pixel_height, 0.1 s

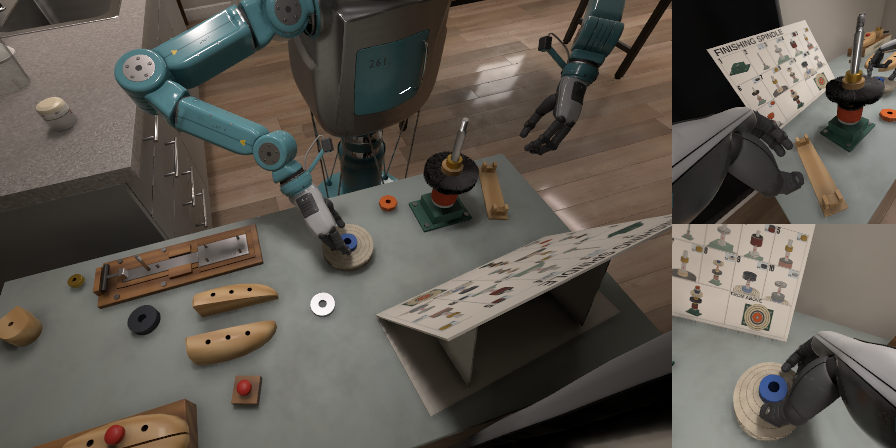R -17 601 421, 45 89 9, 18 1 -98, 35, tips 15 13 124, 15 81 125, 6 44 74. L 400 530 618, -46 89 0, 0 0 100, 33, tips 15 -23 124, 23 -71 125, 7 -71 125. Base. Camera 661, -4 80 60, 100 5 0

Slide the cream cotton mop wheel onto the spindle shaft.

R345239048499500501492t500505500i500495500m500500500 L528139131500500500501t501499500i500500500m500499500
